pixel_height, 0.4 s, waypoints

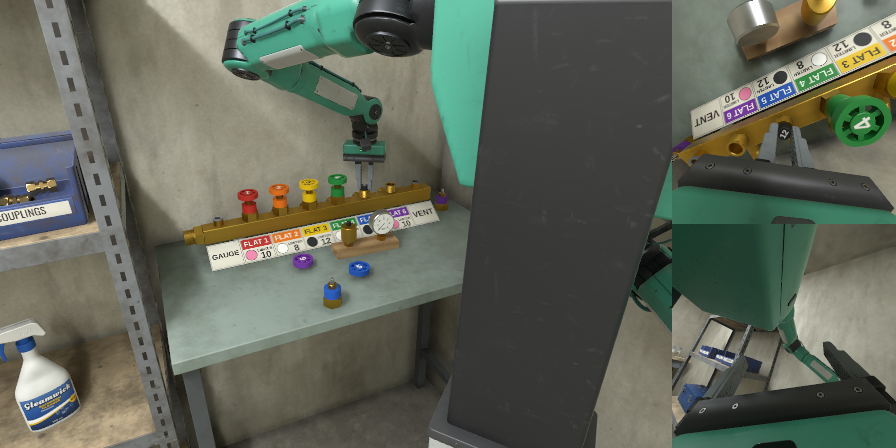R 326 277 664, -75 -60 28, 58 -41 70, 110. L 68 486 1214, 0 100 0, -98 0 20, 18. Base. Camera 609, -1 45 89, 100 2 0

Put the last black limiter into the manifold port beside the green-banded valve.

R552186331500500500500 L364183123500500500539 B500500500
